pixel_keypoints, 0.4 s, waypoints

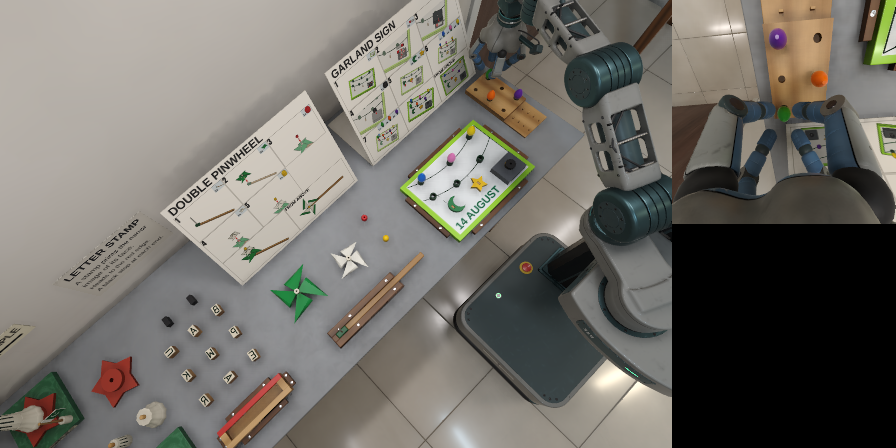R 431 -437 1129, 11 33 94, -99 -8 15, 38, tips 0 -29 157, 28 0 157, 0 28 157, -28 0 157. Base. Camera 1040, -11 -32 -94

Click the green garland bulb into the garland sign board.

R663223524664271521640271522t500500500i500500500m500500500r500500500 B500500500
